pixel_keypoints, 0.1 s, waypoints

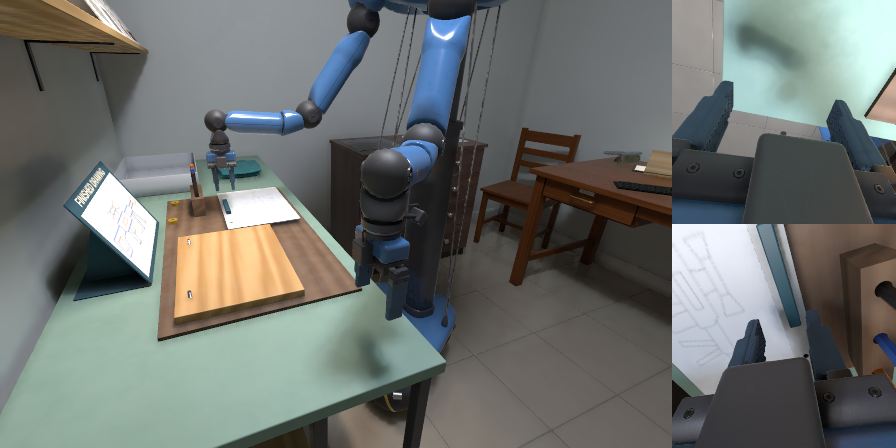R -394 -134 1210, -1 91 42, -96 11 -26, 42. L 74 126 610, -1 91 41, -43 -38 82, 94. Base. Camera 481, 1 -91 -41

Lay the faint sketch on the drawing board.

R384394489397443491379446487 L544514500 B500500500
